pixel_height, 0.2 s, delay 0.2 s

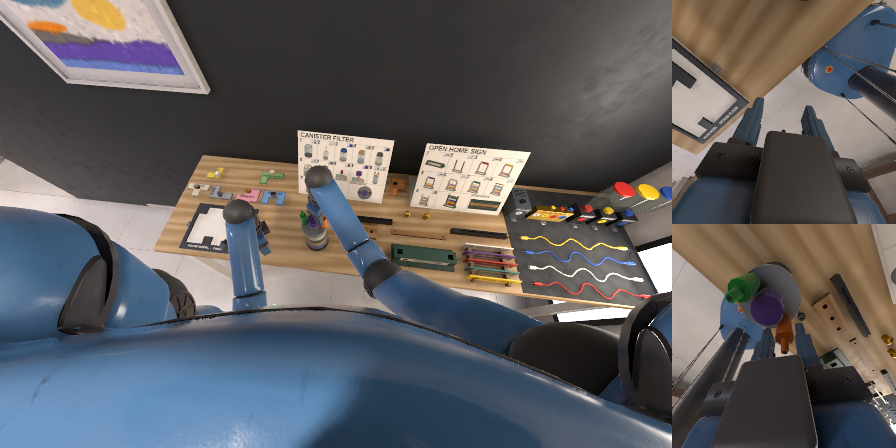R -48 721 398, 0 100 0, 61 0 79, 32. L -261 746 304, 0 100 0, 52 0 -86, 56. Base. Camera 947, 0 89 46, 100 0 0

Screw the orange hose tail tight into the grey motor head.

R322217226501390500500 L262243201 B500500500
